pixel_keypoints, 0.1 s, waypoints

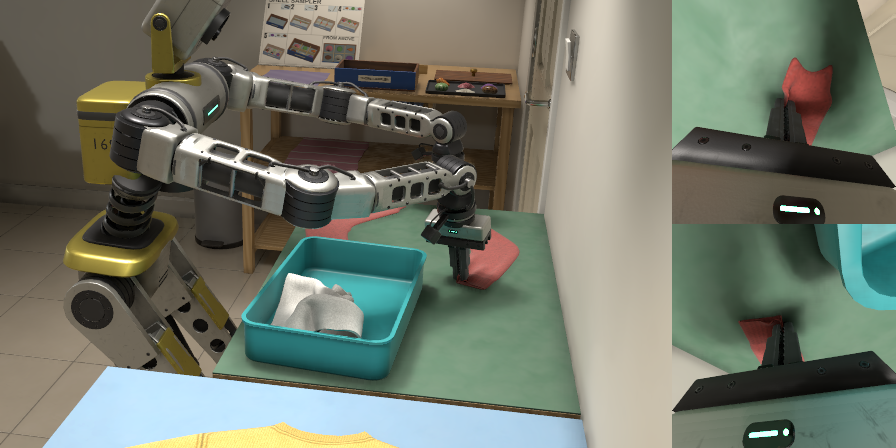R 235 92 1553, 13 85 51, -89 -13 44, 3. L 244 -12 1815, 4 92 40, 88 -22 43, 3. Base. Camera 1473, 2 -93 -37

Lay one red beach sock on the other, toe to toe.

R621493500632576499617572501 L612416502616491503605494501 B500500500
